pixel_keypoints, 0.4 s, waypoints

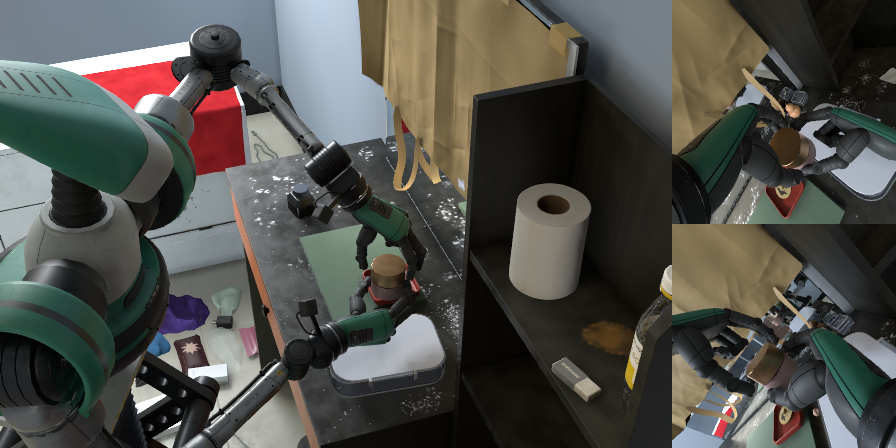R 91 111 1539, 30 -61 73, 95 15 -26, 53, tips 16 13 124, 24 81 125, 6 80 126, -10 43 56, -22 42 51. L 91 75 1521, 4 78 63, -96 -14 23, 70, tips 15 -4 125, 24 -89 126, 6 -89 126, -10 -40 66, -21 -40 59. Camera 1181, -4 -78 -62

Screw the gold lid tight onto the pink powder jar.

R532661500534587499565595501t504541488i498478496m500483496r500500500l500500500 L551482500528576482573548518t500500500i500500500m500500500r500500500l500501501
